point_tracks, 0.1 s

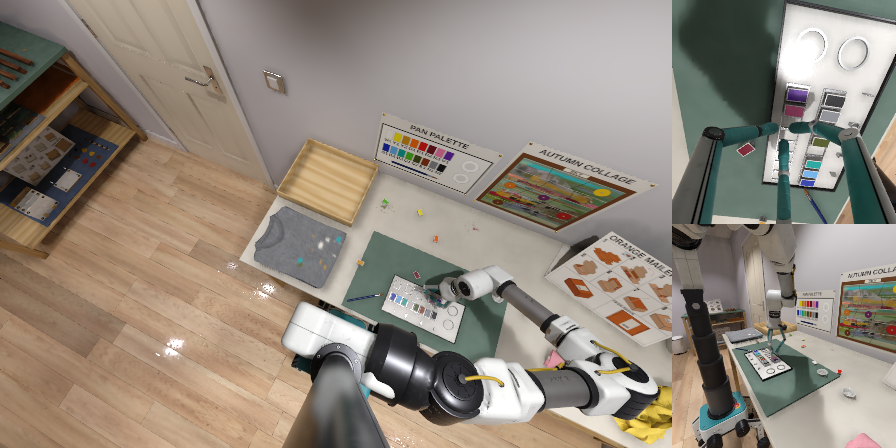R 379 278 1154, -14 32 94, -71 62 -32, 17, tips 0 -15 199, 13 7 199, -13 7 199. Base. Camera 2039, -1 -36 -93
0: (444.8, 289.5, 1.041)
1: (432.6, 289.4, 1.160)
2: (427.0, 295.8, 1.148)
3: (0.000, -0.015, 0.199)
4: (0.013, 0.007, 0.199)
5: (-0.013, 0.007, 0.199)
base: (0.000, 0.000, 0.000)

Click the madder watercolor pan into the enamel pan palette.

0: (437.7, 276.2, 1.056)
1: (424.6, 276.1, 1.177)
2: (420.0, 288.5, 1.153)
3: (0.000, -0.028, 0.199)
4: (0.024, 0.014, 0.199)
5: (-0.024, 0.014, 0.199)
